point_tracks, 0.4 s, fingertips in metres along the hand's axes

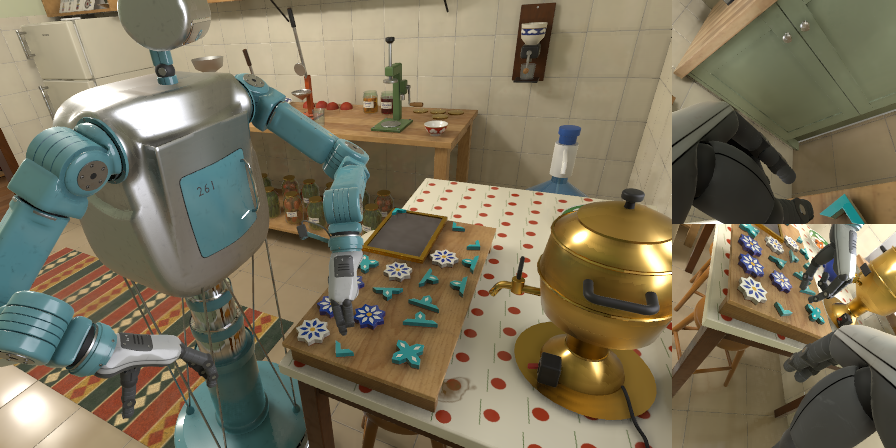R -251 253 611, 7 87 48, 88 -29 39, 96, tips 15 -12 123, 21 106 124, 4 106 125. L 14 187 771, 7 87 48, -1 -49 87, 9, tips 15 -30 124, 15 -64 126, 7 -43 74. Base. Camera 694, -8 -87 -48
0: (144.4, 332.0, 0.553)
1: (127.1, 409.1, 0.589)
2: (206.8, 374.5, 0.634)
3 thumb: (0.015, -0.012, 0.123)
4 index: (0.021, 0.106, 0.124)
5 middle: (0.004, 0.106, 0.125)
10: (337.9, 270.1, 0.712)
11: (342.2, 316.3, 0.783)
12: (342.5, 327.0, 0.758)
13 thumb: (0.015, -0.030, 0.124)
14 index: (0.015, -0.064, 0.126)
15 middle: (0.007, -0.043, 0.074)
base: (0.000, 0.000, 0.000)

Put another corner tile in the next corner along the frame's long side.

10: (339.6, 290.2, 0.733)
11: (343.5, 333.4, 0.804)
12: (344.1, 344.5, 0.778)
13 thumb: (0.016, -0.029, 0.124)
15 middle: (0.006, -0.043, 0.073)
